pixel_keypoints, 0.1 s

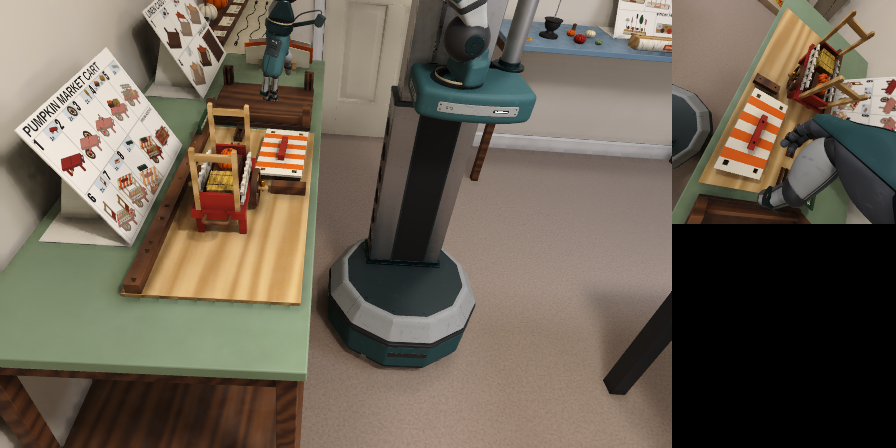R -140 -357 1199, 2 31 95, -41 87 -27, 69, tips 15 6 125, 21 89 126, 4 91 126. Base. Camera 1501, 8 -77 -63

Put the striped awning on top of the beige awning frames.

R436252508454290501436315506t500513500i500490500m500488500 B500500500
